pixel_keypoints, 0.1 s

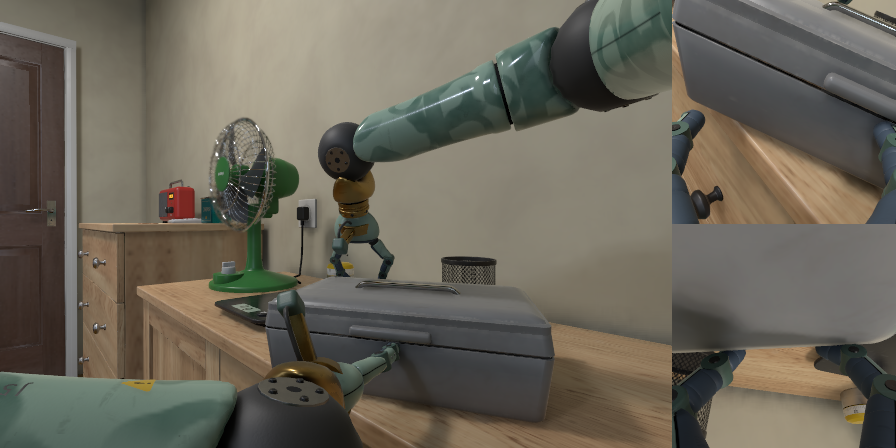R 36 73 495, 13 90 41, -95 -1 33, 35, tips 0 -25 96, 0 21 96. L -2 118 310, 12 13 98, 96 -27 -8, 83, tips 0 51 95, 0 -45 97. Head -40 0. Camera 956, 0 -100 -1

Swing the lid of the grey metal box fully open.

R508457452541588461492585455t500497500i500506500 L493817413564694457446742440t500497501i500499500
